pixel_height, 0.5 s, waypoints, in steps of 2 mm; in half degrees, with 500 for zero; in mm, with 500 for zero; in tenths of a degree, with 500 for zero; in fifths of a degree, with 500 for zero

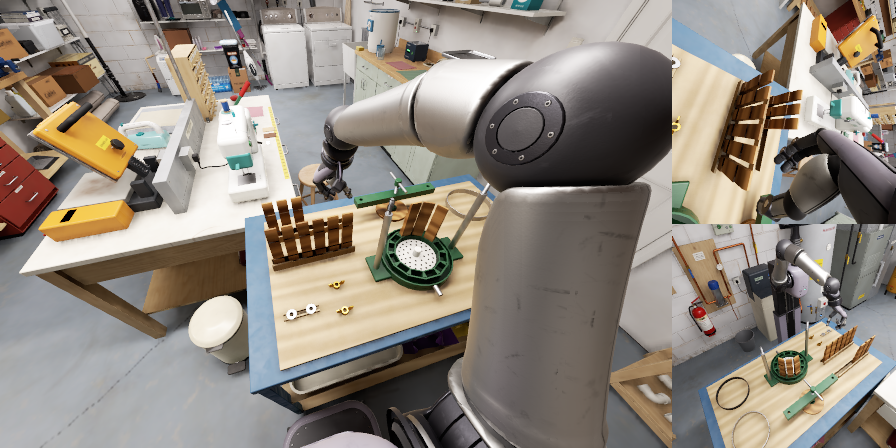R 2 368 436, 41 90 11, -83 32 46, 37, tips 8 7 104, 18 56 105, 3 57 106, -8 34 56. Base. Head -16 47. Camera 1500, 0 73 68, 100 0 0

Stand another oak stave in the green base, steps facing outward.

R281216536489572522500t500500500i500500500m500499500r500500500 B500500500
